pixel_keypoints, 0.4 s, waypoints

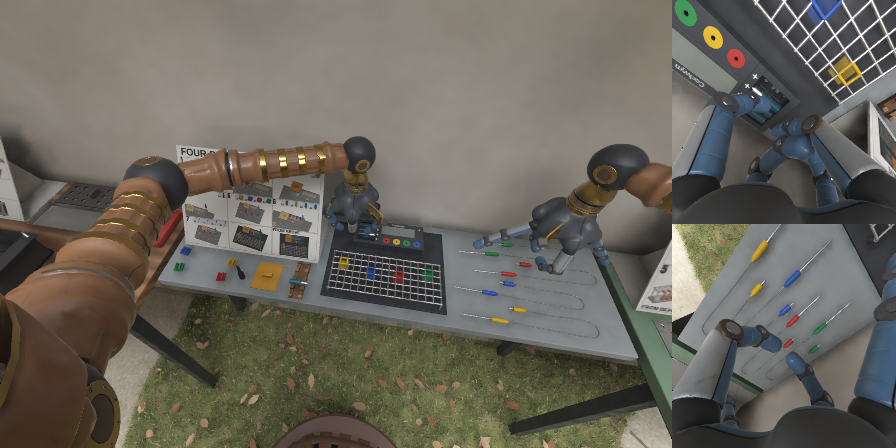R 499 80 754, 0 64 77, 16 -76 63, 15, tips 0 -18 163, 146 0 158, 0 18 163, -146 0 158. L 55 10 916, 2 59 80, -17 79 -58, 0, tips 0 -11 162, 39 0 178, 0 24 113, -40 0 179. Base. Camera 766, 0 -64 -77

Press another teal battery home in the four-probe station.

R725501500701557497696536503t500500500i501500500m500501500r499500500 L518469510516510509517503509t500496495i503500502m500502501r500500500 B500500500
